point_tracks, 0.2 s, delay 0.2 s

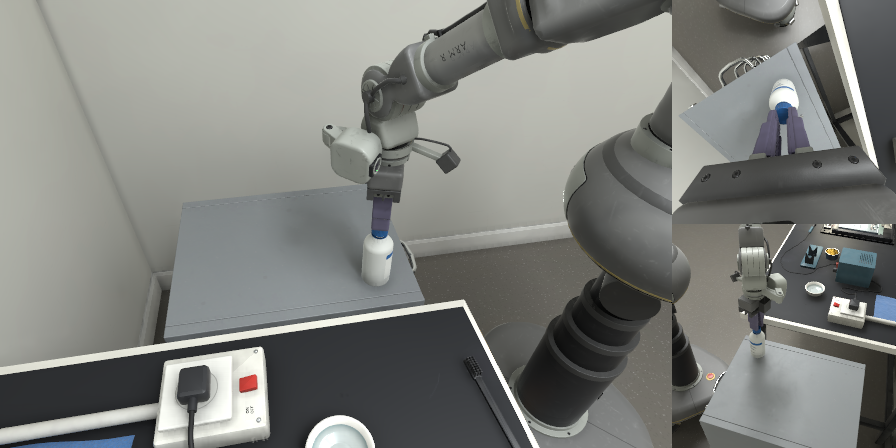R 74 -9 697, -1 74 67, -14 66 -74, 14. Camera 542, 1 -75 -67
0: (386.3, 155.6, 0.617)
1: (380.6, 210.8, 0.710)
2: (379.3, 224.4, 0.684)

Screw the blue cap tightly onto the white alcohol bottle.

0: (385.5, 164.5, 0.627)
1: (382.6, 218.3, 0.719)
2: (376.3, 231.0, 0.695)
